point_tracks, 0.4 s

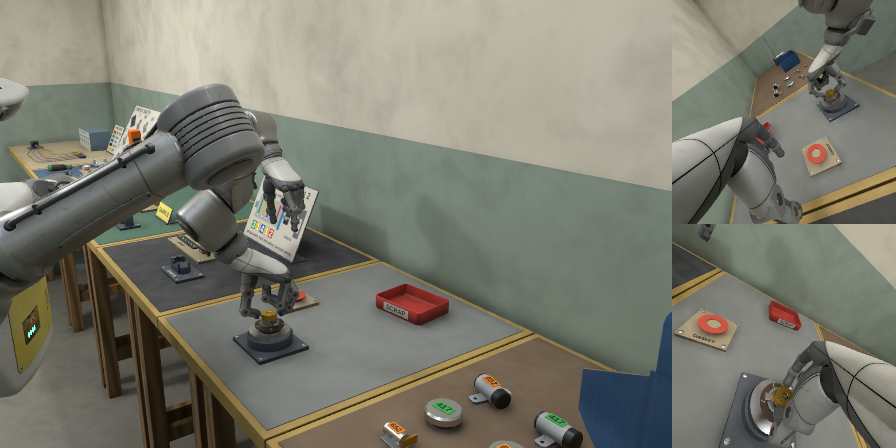R -127 172 1139, -1 95 30, 97 -6 22, 18, tips 16 28 122, 18 75 123, 7 48 68, -11 46 60. L -122 -4 1388, 2 96 28, -68 -19 71, 44, tips 12 -9 134, 16 -93 135, 7 -47 80, -10 -43 71. Base. Camera 556, -1 -96 -29
0: (266.1, 254.7, 1.104)
1: (257.8, 315.5, 1.135)
2: (277.7, 313.6, 1.144)
3: (0.016, 0.028, 0.122)
4: (0.018, 0.075, 0.123)
5: (0.007, 0.048, 0.068)
6: (-0.011, 0.046, 0.060)
10: (279.6, 169.6, 1.355)
11: (273.4, 218.5, 1.411)
12: (290.6, 223.8, 1.365)
13: (0.012, -0.009, 0.134)
14: (0.016, -0.093, 0.135)
15: (0.007, -0.047, 0.080)
16: (-0.010, -0.043, 0.071)
base: (0.000, 0.000, 0.000)

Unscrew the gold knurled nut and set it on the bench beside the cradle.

0: (265.6, 254.3, 1.105)
1: (261.1, 311.5, 1.151)
2: (275.2, 317.0, 1.128)
4: (0.018, 0.074, 0.123)
5: (0.007, 0.047, 0.080)
6: (-0.011, 0.043, 0.071)
10: (279.6, 169.6, 1.355)
11: (273.5, 218.5, 1.411)
12: (290.6, 223.8, 1.365)
14: (0.016, -0.092, 0.135)
15: (0.007, -0.047, 0.081)
